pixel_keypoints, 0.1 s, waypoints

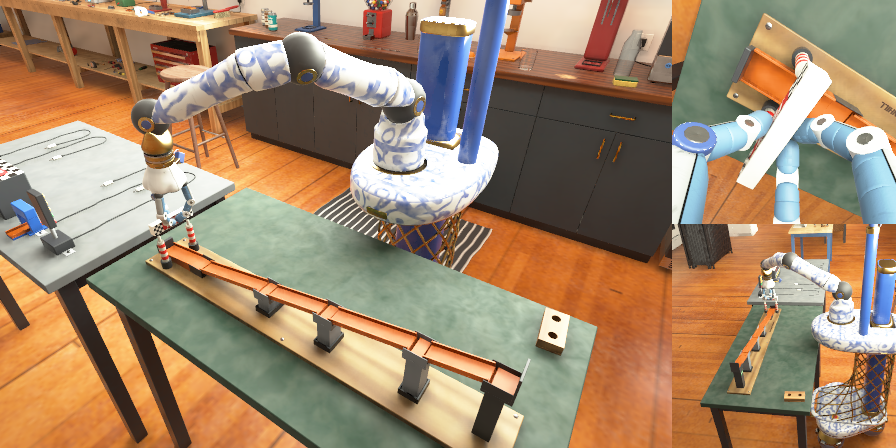R -389 -15 1001, -6 80 60, 81 39 -43, 14, tips 0 -18 147, 10 9 144, -9 9 144. Base. Camera 1495, 0 -82 -57

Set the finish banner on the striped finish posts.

R330432507335493505341498511t500509496i496494497m503495497 B500500500
